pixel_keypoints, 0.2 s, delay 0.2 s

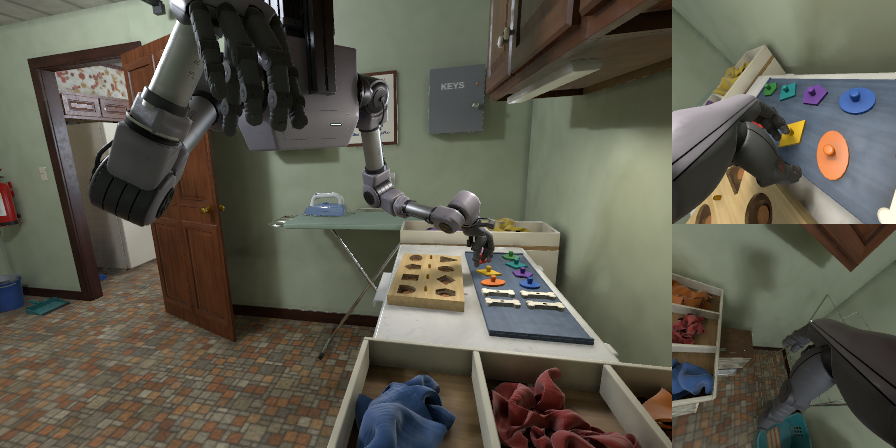R -78 -100 328, 5 97 22, 64 14 -75, 96, tips 15 -12 123, 26 105 124, 5 106 125, -16 106 122, -40 102 103. L 475 119 1111, 4 97 22, -74 18 -65, 49, tips 15 -15 124, 23 -79 125, 5 -78 125, -11 -40 66, -27 -38 59. Base. Camera 460, -5 -97 -22

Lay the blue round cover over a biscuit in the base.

R405139499394351500451335500 L683504445676564452686557441t500497500i500502500m500502500r500500500l500500499 B500500500
